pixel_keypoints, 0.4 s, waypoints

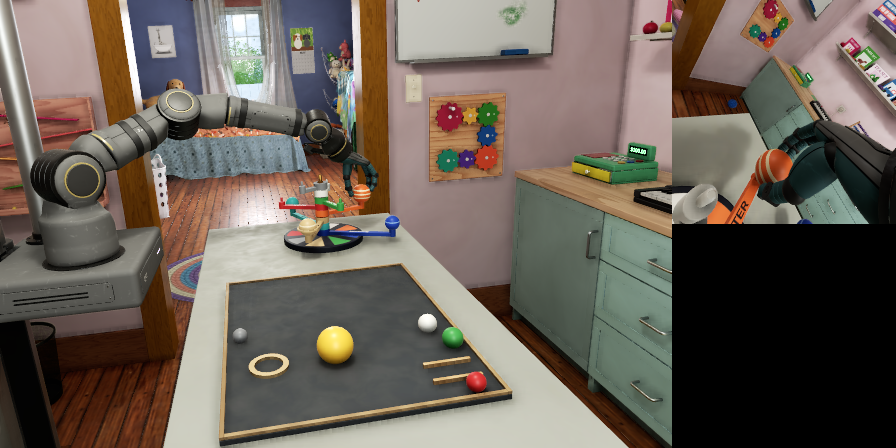R 64 -89 1346, 15 93 33, 82 -30 48, 45, tips 13 10 105, 18 68 106, 3 67 105. Base. Camera 421, -5 -96 -29

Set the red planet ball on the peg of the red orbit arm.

R517364489511439487536427492t499494500i500507500m500507500 B500500500
